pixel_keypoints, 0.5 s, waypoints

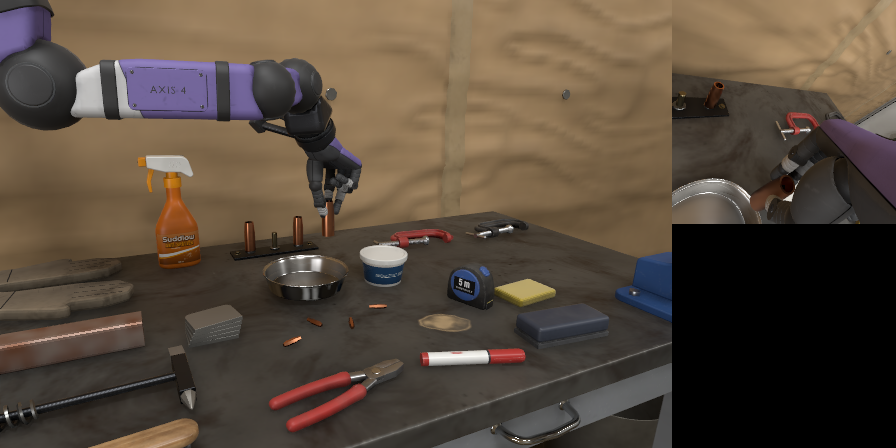R -14 -29 817, 0 96 27, 51 -23 83, 12, tips 15 33 122, 24 61 123, 6 60 123, -8 28 64, -17 31 56. Base. Camera 1240, 0 -96 -27

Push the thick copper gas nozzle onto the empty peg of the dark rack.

R439374692439461692443457679t501512496i499494499m500494497r500500499l501500502 B500500500
